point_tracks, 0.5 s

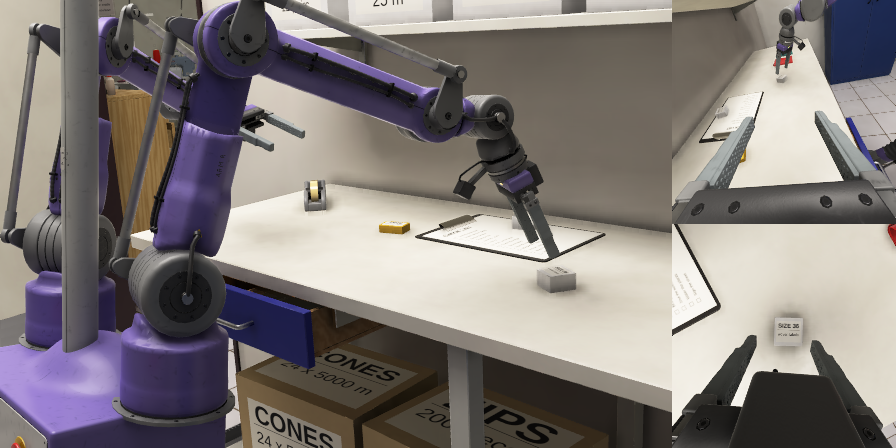R 340 30 1339, 46 83 33, 17 28 -95, 72. L -106 -174 1659, 75 40 -52, -66 36 -66, 80. Camera 1324, -7 -97 -25
0: (512.5, 180.0, 1.300)
1: (529.3, 233.4, 1.383)
2: (552.2, 249.9, 1.296)
10: (242.6, 118.3, 1.722)
11: (265.6, 145.3, 1.625)
12: (299.8, 131.2, 1.692)

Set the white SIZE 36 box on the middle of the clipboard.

0: (514.1, 187.8, 1.298)
1: (530.2, 241.8, 1.380)
2: (556.6, 256.3, 1.293)
10: (242.7, 118.4, 1.722)
11: (265.7, 145.3, 1.625)
12: (299.9, 131.2, 1.692)
